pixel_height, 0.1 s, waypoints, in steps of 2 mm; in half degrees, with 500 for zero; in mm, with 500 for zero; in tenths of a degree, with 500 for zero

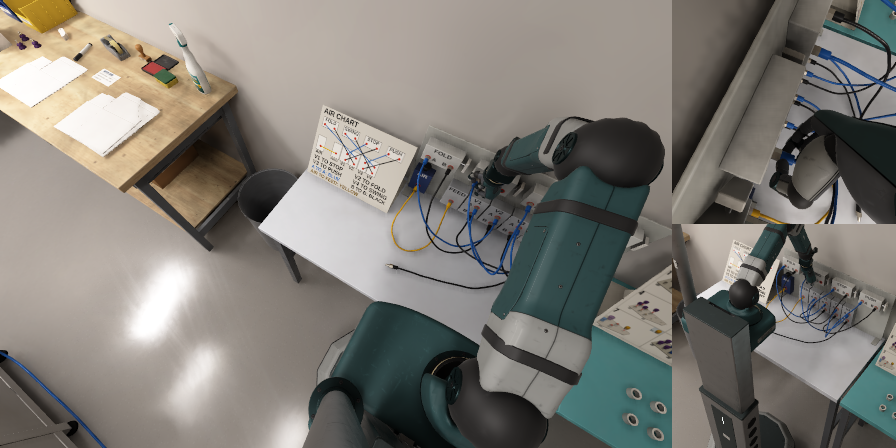R 436 770 526, -30 71 63, 56 67 -49, 1, tips 17 36 105, 18 59 107, 7 45 62. Base. Camera 1846, 0 90 44, 100 0 0

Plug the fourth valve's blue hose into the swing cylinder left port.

R470183538500500500499t499500500i500501500m500500500 B500500501
